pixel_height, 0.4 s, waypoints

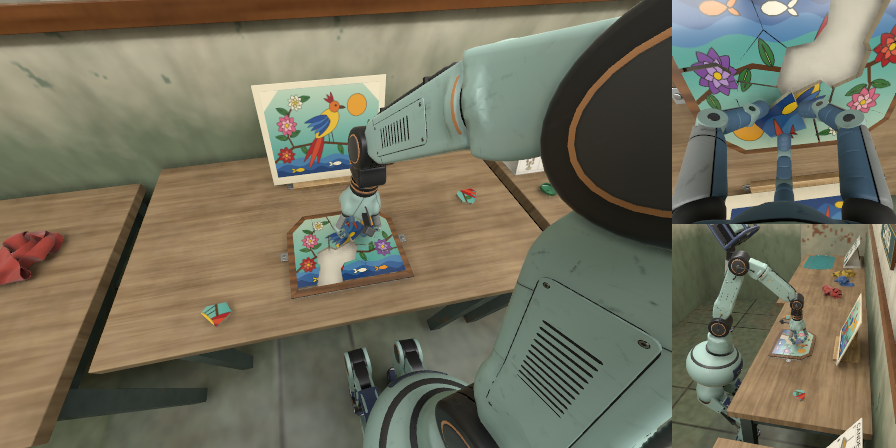R 46 509 342, -8 100 -3, -92 -6 39, 38, tips 0 -28 146, 22 13 145, -23 14 145. Base. Head -10 55. Camera 561, 0 82 57, 100 0 0

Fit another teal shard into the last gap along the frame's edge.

R334258049491555502485t500521491i475486485m524484486 E500500
